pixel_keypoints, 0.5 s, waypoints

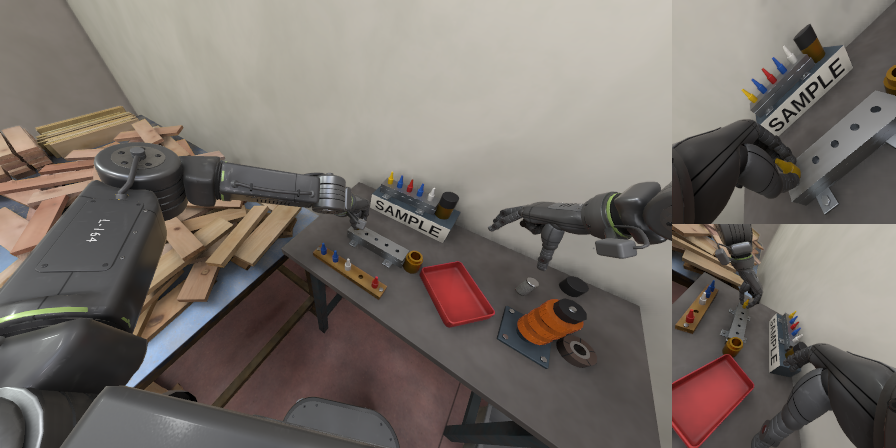R 340 38 420, 0 68 73, -38 -68 63, 81, tips 13 -11 103, 20 89 104, 5 90 105, -9 33 56, -18 33 51. L 63 -2 630, 5 63 77, -61 63 -48, 8, tips 12 -26 105, 20 -47 106, 5 -47 105, -8 -36 47, -18 -35 43. Base. Camera 515, 0 -68 -73

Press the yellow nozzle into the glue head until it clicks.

R726454501t500500500r500500500l500500500 L522455518518504518522498512t504477491i497514494m500509496r500500500l501501500 B500500500
